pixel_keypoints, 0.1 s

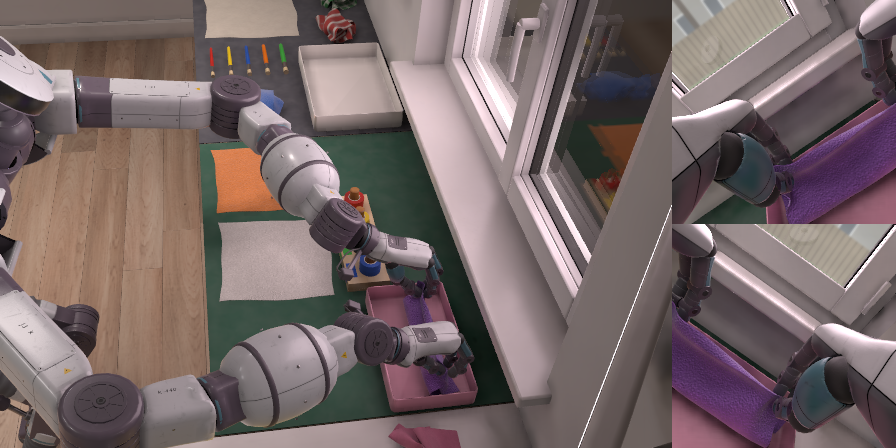R 208 274 1477, 29 63 72, 92 -39 -3, 0, tips 22 48 152, 30 68 154, 6 68 153. L 178 138 1612, 30 68 67, -95 25 17, 0, tips 22 -51 151, 30 -70 154, 6 -66 153. Base. Camera 1287, 4 -72 -69

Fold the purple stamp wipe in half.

R594664502t501509497i500494498m500498499 L570543502t501494498i500505498m500500499 B500500500
